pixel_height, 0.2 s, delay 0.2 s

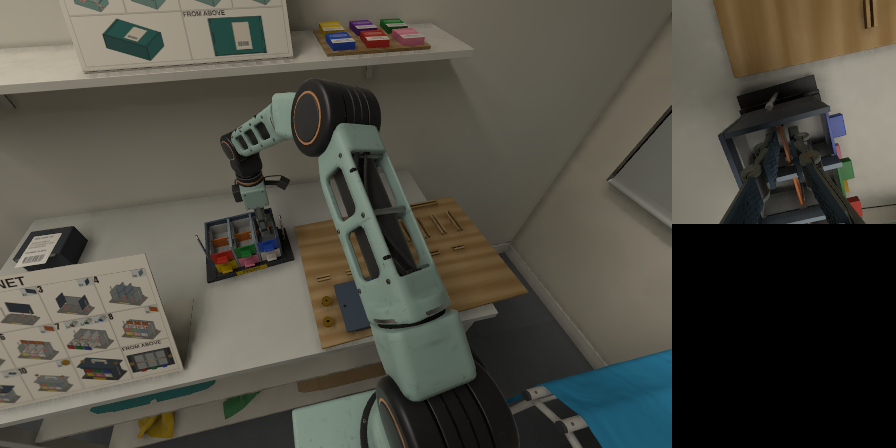R -213 636 575, 0 100 1, 32 1 -95, 16. Base. Head -12 47. Camera 739, 0 73 68, 100 0 0

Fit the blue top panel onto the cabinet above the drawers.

R263225110500500500500 B500500500
